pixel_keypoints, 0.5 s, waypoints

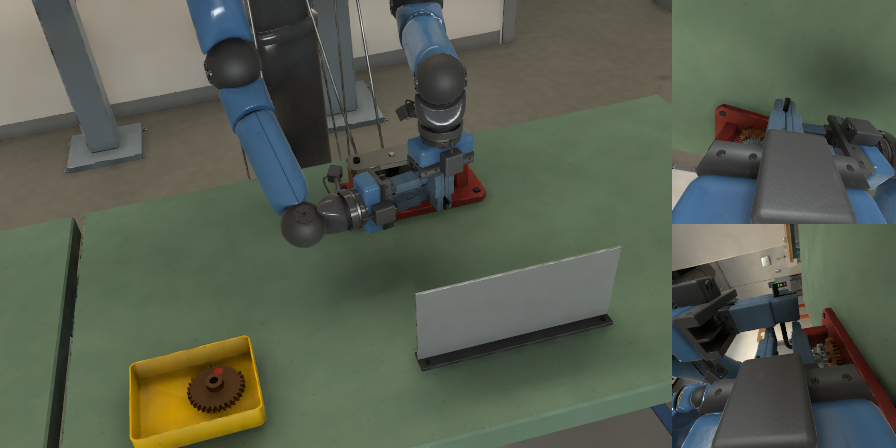R 153 -68 1178, 92 -31 24, 10 78 62, 24. L 175 -41 1159, 10 77 62, -92 31 -24, 5. Base. Camera 807, -10 -77 -63

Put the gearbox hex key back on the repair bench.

R524471500588433506588447494 L603371500591469498614456502 B500500500
